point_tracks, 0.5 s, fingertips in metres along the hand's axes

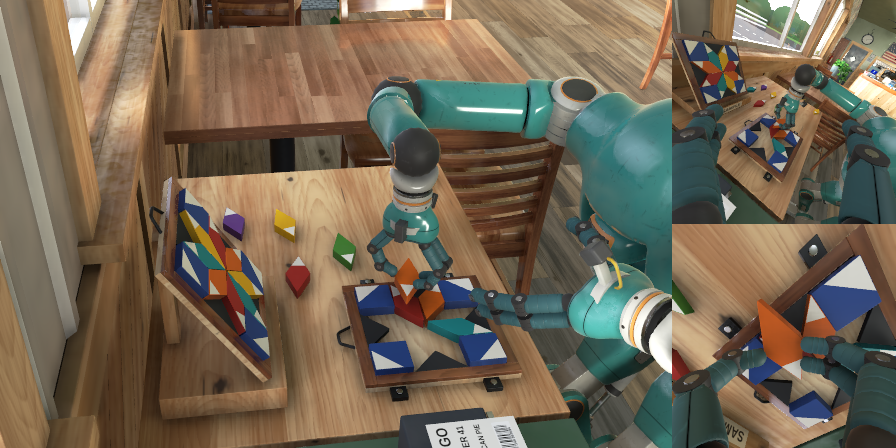R 115 91 1230, 0 84 55, 88 26 -40, 33, tips 0 -26 130, 12 24 130, -12 24 131. L 222 46 852, -50 -29 82, 77 -58 26, 126, tips 0 75 145, 12 -74 147, -12 -74 147. Base. Camera 801, 1 -84 -55
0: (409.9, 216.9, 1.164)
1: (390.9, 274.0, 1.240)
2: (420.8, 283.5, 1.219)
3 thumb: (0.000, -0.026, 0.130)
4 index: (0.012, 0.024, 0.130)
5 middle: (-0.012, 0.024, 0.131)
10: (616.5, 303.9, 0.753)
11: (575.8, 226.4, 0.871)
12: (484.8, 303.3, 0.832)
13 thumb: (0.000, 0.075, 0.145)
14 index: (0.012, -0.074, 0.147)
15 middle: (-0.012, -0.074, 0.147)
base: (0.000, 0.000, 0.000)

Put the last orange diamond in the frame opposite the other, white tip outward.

0: (423.0, 263.0, 1.070)
1: (407.1, 322.5, 1.145)
2: (429.2, 332.6, 1.126)
3 thumb: (0.000, -0.021, 0.128)
4 index: (0.012, 0.020, 0.129)
5 middle: (-0.012, 0.020, 0.129)
10: (616.8, 303.9, 0.753)
11: (576.0, 226.4, 0.871)
12: (485.0, 303.2, 0.832)
